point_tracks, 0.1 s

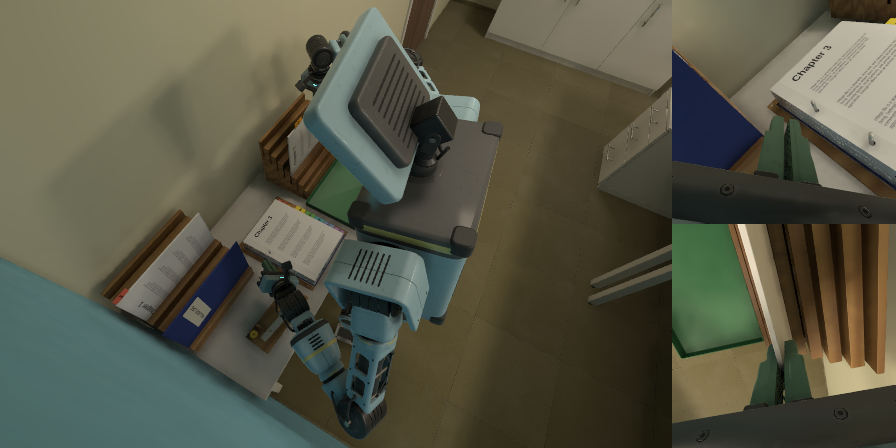R -64 -418 1171, -7 47 88, -88 -45 17, 4. L -224 131 1064, -51 -46 72, 77 13 63, 4. Base. Camera 1126, 6 -48 -87
0: (317.9, 76.2, 1.066)
1: (320.0, 106.7, 1.169)
2: (314.2, 104.1, 1.173)
10: (280.2, 285.9, 0.978)
11: (268.9, 263.7, 1.072)
12: (262.4, 263.3, 1.057)
base: (0.000, 0.000, 0.000)

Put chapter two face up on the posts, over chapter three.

0: (317.9, 70.0, 1.043)
1: (319.3, 101.7, 1.146)
2: (314.4, 99.5, 1.149)
10: (280.3, 285.9, 0.978)
11: (269.4, 263.8, 1.073)
12: (262.0, 263.3, 1.056)
